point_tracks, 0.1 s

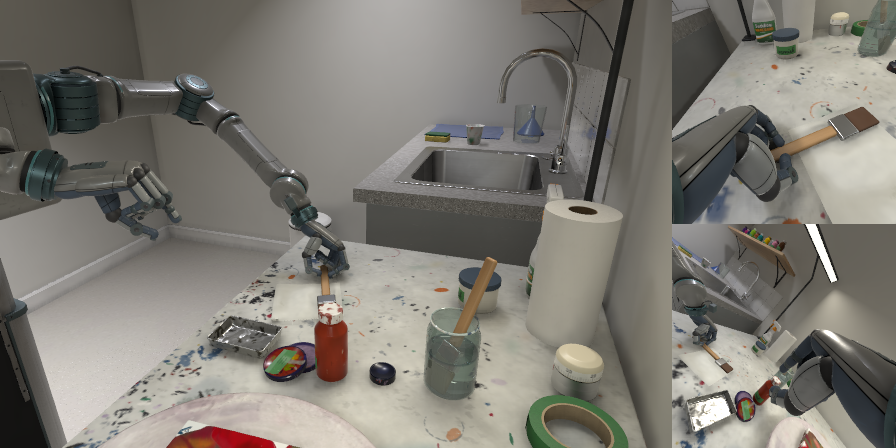R -249 -1 629, 50 74 45, 81 -58 6, 9, tips 15 28 122, 15 67 123, 6 37 87, -9 32 78, -19 32 71. L -27 124 981, -13 98 -13, -99 -14 -8, 0, tips 17 -34 104, 18 -61 105, 7 -32 69, -8 -28 64, -17 -30 57. Camera 476, -2 -93 -37
0: (98.2, 153.7, 0.575)
1: (152.0, 227.9, 0.628)
2: (168.7, 216.3, 0.629)
3: (0.015, 0.028, 0.122)
4: (0.015, 0.067, 0.123)
5: (0.006, 0.037, 0.087)
6: (-0.009, 0.032, 0.078)
7: (-0.019, 0.032, 0.071)
10: (330.1, 225.5, 0.996)
11: (318.4, 278.0, 0.980)
12: (327.3, 279.2, 0.982)
13: (0.017, -0.034, 0.104)
14: (0.018, -0.061, 0.105)
15: (0.007, -0.032, 0.069)
16: (-0.008, -0.028, 0.064)
17: (-0.017, -0.030, 0.057)

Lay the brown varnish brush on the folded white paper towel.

0: (98.2, 153.5, 0.575)
1: (151.8, 227.8, 0.628)
2: (168.9, 216.0, 0.629)
5: (0.006, 0.036, 0.087)
6: (-0.009, 0.031, 0.078)
7: (-0.018, 0.032, 0.071)
10: (330.1, 225.6, 0.996)
11: (318.4, 278.1, 0.980)
12: (327.3, 279.3, 0.982)
13: (0.017, -0.033, 0.103)
14: (0.018, -0.062, 0.105)
15: (0.007, -0.033, 0.069)
16: (-0.009, -0.028, 0.064)
17: (-0.016, -0.030, 0.058)
